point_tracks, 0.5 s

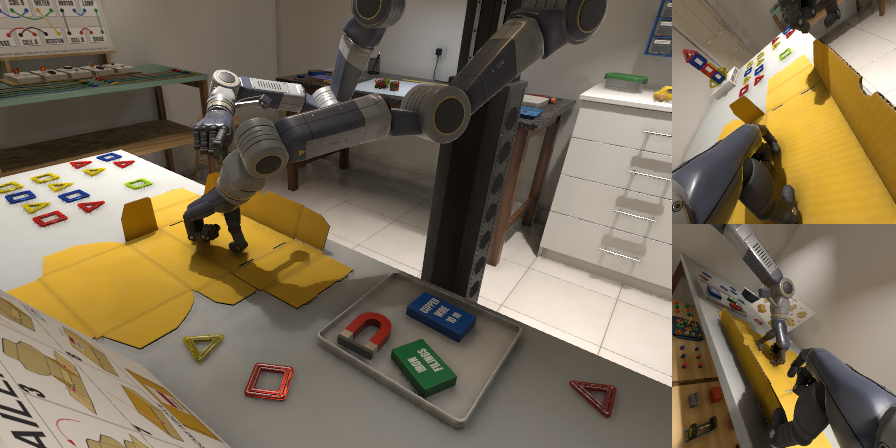R -248 -122 928, 1 100 1, 7 1 -100, 30, tips 16 16 107, 16 78 108, 6 44 74, -10 40 66, -22 39 60. L -213 42 782, -2 89 45, 91 20 -36, 30, tips 14 -16 108, 16 -78 107, 6 -44 74, -10 -41 66, -22 -39 60. Base. Camera 1209, 3 -88 -47
0: (220.5, 111.9, 0.927)
1: (223.2, 168.5, 0.953)
2: (218.7, 165.7, 0.903)
3: (0.016, 0.016, 0.107)
4: (0.016, 0.078, 0.108)
5: (0.006, 0.044, 0.074)
6: (-0.010, 0.040, 0.066)
7: (-0.022, 0.039, 0.060)
10: (211.8, 185.0, 0.728)
11: (230.0, 249.2, 0.773)
12: (207.9, 243.1, 0.791)
13: (0.014, -0.016, 0.108)
14: (0.016, -0.078, 0.107)
15: (0.006, -0.044, 0.074)
16: (-0.010, -0.041, 0.066)
17: (-0.022, -0.039, 0.060)
base: (0.000, 0.000, 0.000)

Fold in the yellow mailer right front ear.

0: (194.5, 123.0, 0.892)
1: (204.5, 181.1, 0.920)
2: (204.0, 178.6, 0.872)
3: (0.015, 0.016, 0.107)
7: (-0.021, 0.039, 0.060)
10: (216.4, 194.0, 0.736)
11: (236.8, 256.9, 0.781)
12: (211.9, 250.1, 0.802)
13: (0.021, -0.009, 0.108)
14: (0.015, -0.078, 0.107)
16: (-0.010, -0.040, 0.066)
17: (-0.021, -0.039, 0.059)
